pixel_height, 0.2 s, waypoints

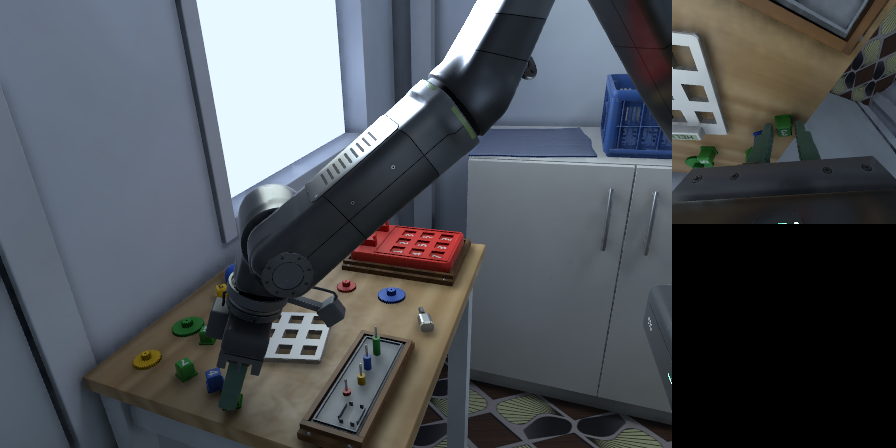R -160 405 463, -36 93 -1, 3 0 -100, 28. Camera 430, -3 39 92, 100 8 0

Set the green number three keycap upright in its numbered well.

R231387024500500500486
